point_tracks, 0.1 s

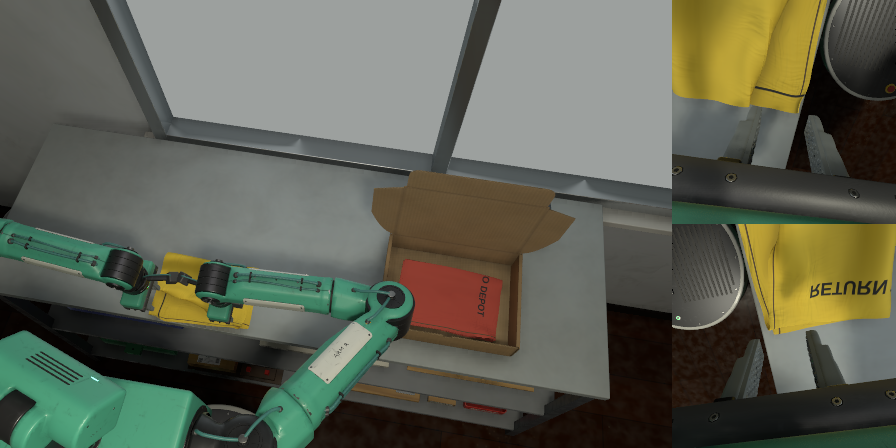R -257 207 1409, 0 40 92, 16 -91 39, 42. L -455 181 1422, 1 41 91, -16 90 -40, 42. Base. Camera 1457, 0 -45 -89
0: (221.0, 293.3, 1.299)
1: (227.0, 319.7, 1.396)
2: (232.8, 295.4, 1.421)
10: (135.0, 281.0, 1.312)
11: (147.4, 308.3, 1.410)
12: (154.5, 284.3, 1.435)
base: (0.000, 0.000, 0.000)

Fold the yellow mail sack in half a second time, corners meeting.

0: (221.2, 290.0, 1.297)
1: (226.6, 318.6, 1.391)
2: (232.6, 294.6, 1.418)
10: (135.1, 277.6, 1.311)
11: (146.7, 307.1, 1.405)
12: (154.2, 283.4, 1.432)
